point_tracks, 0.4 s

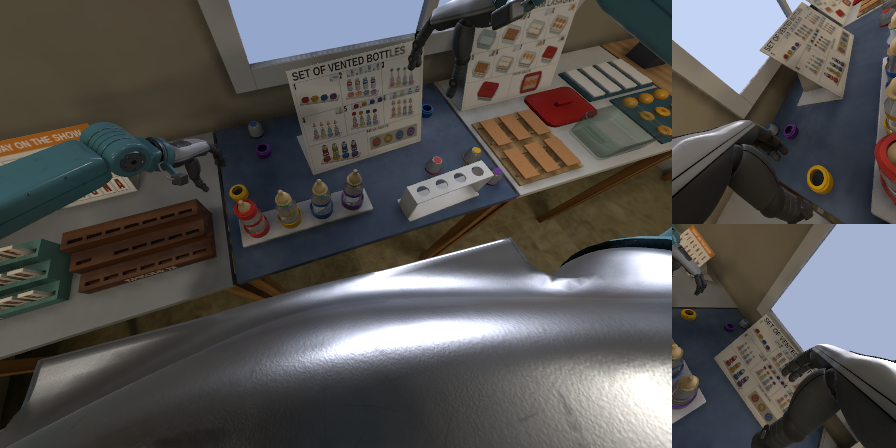R 181 -279 429, 0 42 91, -56 -75 34, 84, tips 16 -3 124, 21 96 126, 4 96 125. L -325 -131 604, 0 42 91, -27 88 -40, 68, tips 15 -5 125, 22 -88 126, 4 -88 125. Base. Camera 645, 0 -42 -91
0: (464.9, -12.4, 0.320)
1: (452.0, 89.3, 0.412)
2: (412.9, 59.9, 0.447)
3: (0.016, -0.003, 0.124)
4: (0.021, 0.096, 0.126)
5: (0.004, 0.096, 0.125)
10: (184.4, 139.2, 0.495)
11: (203.3, 187.0, 0.586)
12: (219.6, 160.5, 0.621)
13: (0.015, -0.005, 0.125)
14: (0.022, -0.088, 0.126)
15: (0.004, -0.088, 0.125)
base: (0.000, 0.000, 0.000)

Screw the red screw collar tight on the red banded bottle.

0: (464.4, -12.4, 0.321)
1: (451.8, 89.2, 0.412)
2: (412.6, 59.8, 0.448)
3: (0.015, -0.003, 0.124)
4: (0.021, 0.095, 0.126)
10: (184.7, 139.1, 0.495)
11: (203.5, 186.8, 0.587)
12: (219.8, 160.4, 0.622)
14: (0.021, -0.088, 0.126)
15: (0.004, -0.089, 0.125)
base: (-0.002, 0.071, -0.154)
